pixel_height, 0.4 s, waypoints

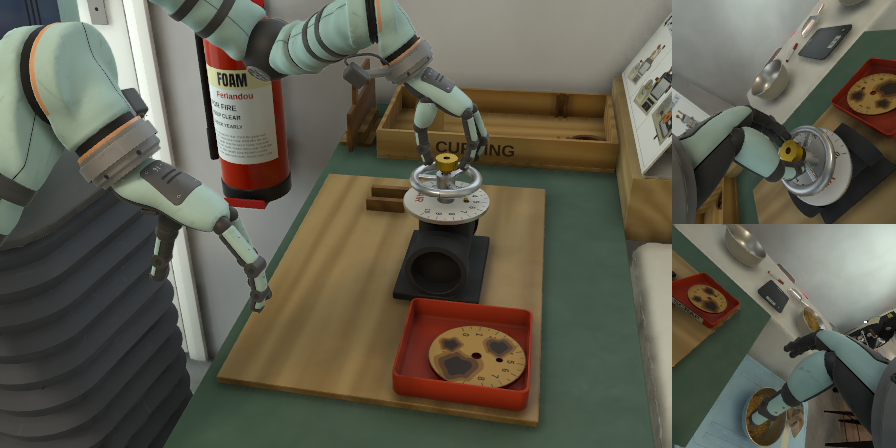R -125 363 526, 0 100 0, 93 0 -38, 81, tips 13 -10 103, 18 89 104, 3 90 105. L 119 421 861, 0 100 -1, -95 0 31, 32, tips 13 -17 105, 17 -62 106, 4 -62 105. Base. Camera 599, -2 51 86, 100 5 0

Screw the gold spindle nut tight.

R207281236 L447158178501411500499t500500500i500499500m500499500
